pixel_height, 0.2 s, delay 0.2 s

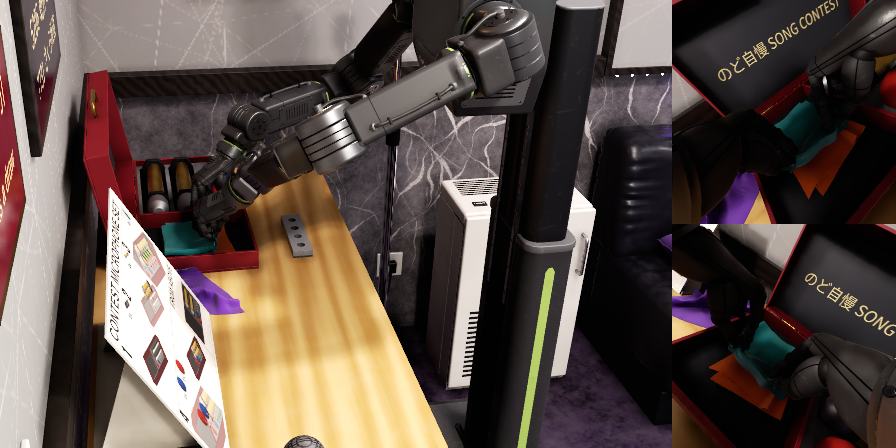R -228 851 1629, 7 96 -26, -91 -4 -41, 0, tips 11 35 104, 22 41 105, 7 48 104, -8 36 47, -18 35 42. L -216 852 1549, -3 97 26, 100 3 0, 0, tips 13 -34 104, 22 -43 106, 5 -45 104, -9 -36 47, -18 -35 43. Base. Camera 911, 1 47 88, 100 -3 0

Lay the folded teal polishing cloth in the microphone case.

R222219041500500500500t506527485i491485492m498490494r500500500l501499501 L223239040500500500500t504472485i492517491m499511493r500500500l500500500 B500500500
